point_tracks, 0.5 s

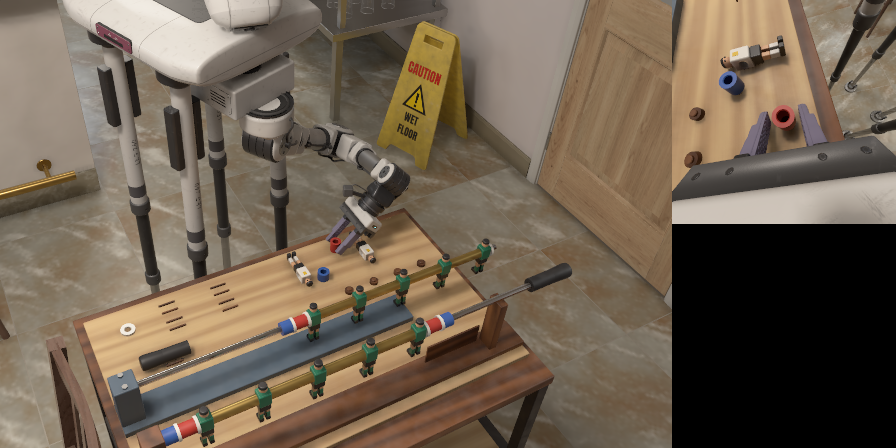R 0 51 1918, -65 73 21, -48 -61 63, 40. Base. Camera 1371, 4 -73 -68
0: (365.8, 208.5, 1.892)
1: (340.7, 250.1, 1.899)
2: (329.6, 235.6, 1.937)
base: (0.000, 0.000, 0.000)

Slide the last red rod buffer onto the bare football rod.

0: (365.9, 208.9, 1.893)
1: (337.0, 245.5, 1.912)
2: (333.3, 240.6, 1.925)
